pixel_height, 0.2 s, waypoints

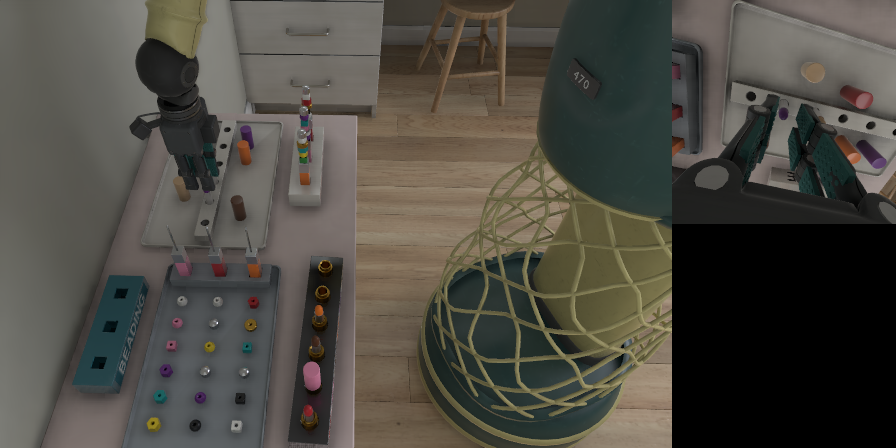R -244 699 651, 0 100 1, 8 -1 100, 23. Camera 796, 0 79 61, 100 0 0

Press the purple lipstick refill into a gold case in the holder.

R203180080500499499500
